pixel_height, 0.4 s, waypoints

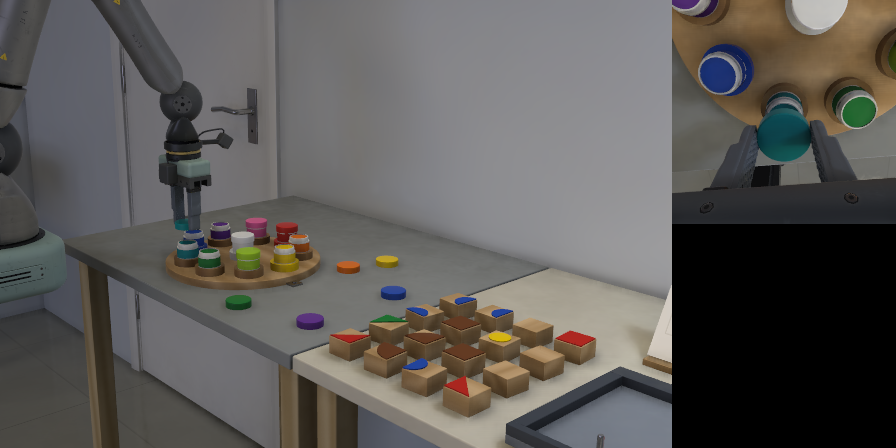R -281 423 1583, 0 100 0, 65 0 -76, 43. Camera 522, 0 26 97, 100 0 0

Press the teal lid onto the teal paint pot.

R186235069500500500489
